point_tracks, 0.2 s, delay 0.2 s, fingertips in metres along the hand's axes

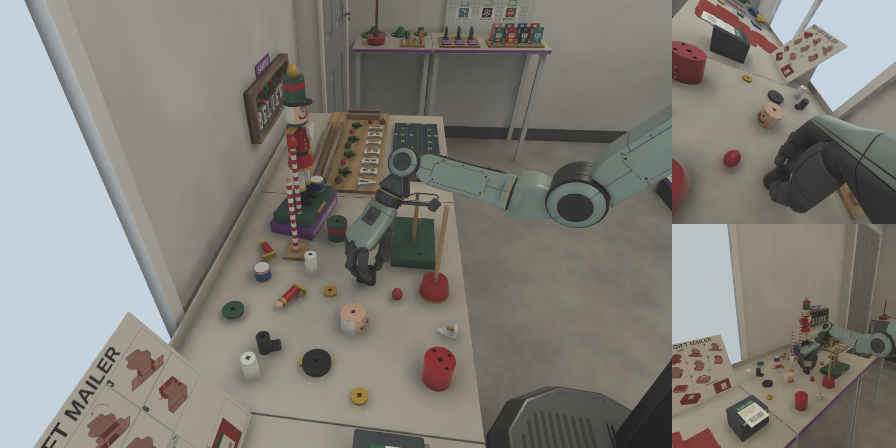R 83 107 1002, 3 79 61, -77 41 -49, 24, tips 20 34 149, 31 77 150, 8 77 150, -13 48 80. Base. Camera 739, -3 -79 -61
0: (370.6, 228.3, 0.929)
1: (376.3, 263.6, 1.013)
2: (363.1, 272.0, 0.991)
3 thumb: (0.020, 0.034, 0.149)
4 index: (0.031, 0.077, 0.150)
5 middle: (0.008, 0.077, 0.150)
6 ring: (-0.013, 0.048, 0.080)
base: (0.000, 0.000, 0.000)

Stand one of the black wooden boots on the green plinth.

0: (370.5, 228.3, 0.929)
1: (373.7, 265.2, 1.009)
2: (365.7, 270.3, 0.996)
3 thumb: (0.021, 0.045, 0.147)
4 index: (0.030, 0.072, 0.149)
5 middle: (0.008, 0.073, 0.149)
6 ring: (-0.013, 0.048, 0.076)
